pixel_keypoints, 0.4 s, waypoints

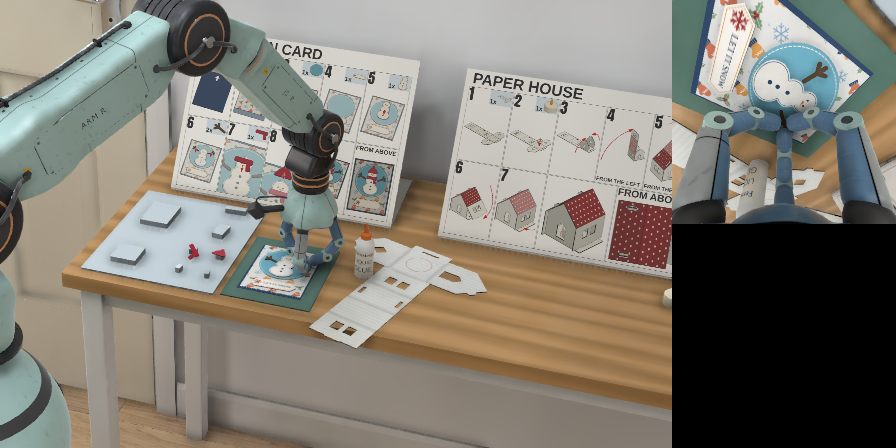R -49 68 1873, -5 86 50, 24 -48 85, 9, tips 0 -13 133, 10 6 133, -10 6 133. Base. Camera 1014, 5 -86 -50

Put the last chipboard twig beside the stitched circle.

R473466500467567499472552501t500500500i501500500m500500500 B500500500
